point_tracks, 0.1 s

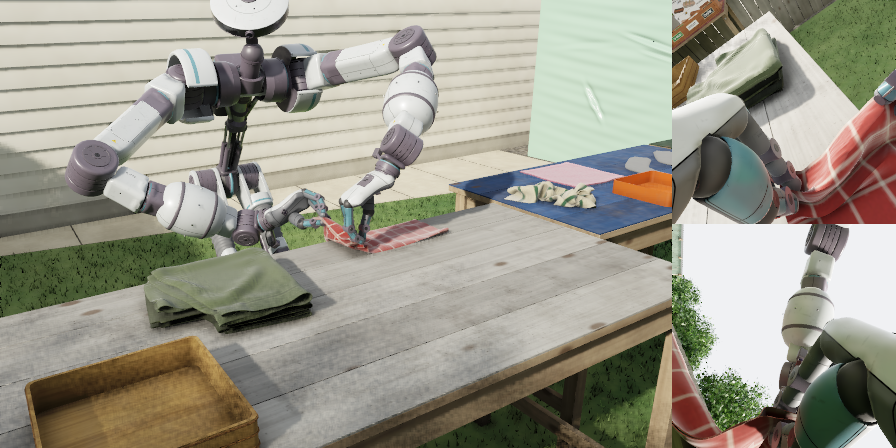R -30 -24 1629, 74 26 -62, 46 -87 18, 0, tips 19 38 152, 29 54 152, 6 55 152. L 56 29 1519, 1 95 33, 84 -18 51, 0, tips 21 -48 154, 32 -64 155, 5 -62 154. Base. Camera 1383, -2 -94 -33
0: (293.2, 203.7, 1.703)
1: (322.1, 217.5, 1.627)
2: (325.5, 211.1, 1.630)
3: (0.019, 0.038, 0.152)
4: (0.029, 0.054, 0.152)
5: (0.006, 0.055, 0.152)
10: (357.4, 188.9, 1.480)
11: (360.5, 233.7, 1.524)
12: (354.0, 235.2, 1.514)
13: (0.021, -0.048, 0.154)
14: (0.032, -0.064, 0.155)
15: (0.005, -0.062, 0.154)
base: (0.000, 0.000, 0.000)

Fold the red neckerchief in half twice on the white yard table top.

0: (297.2, 199.6, 1.706)
1: (326.1, 212.9, 1.629)
2: (329.9, 207.0, 1.635)
3: (0.024, 0.065, 0.142)
4: (0.028, 0.041, 0.145)
5: (0.007, 0.051, 0.149)
10: (360.2, 186.1, 1.483)
11: (363.2, 230.9, 1.528)
12: (356.7, 232.4, 1.518)
13: (0.026, -0.081, 0.140)
14: (0.028, -0.040, 0.145)
15: (0.006, -0.054, 0.149)
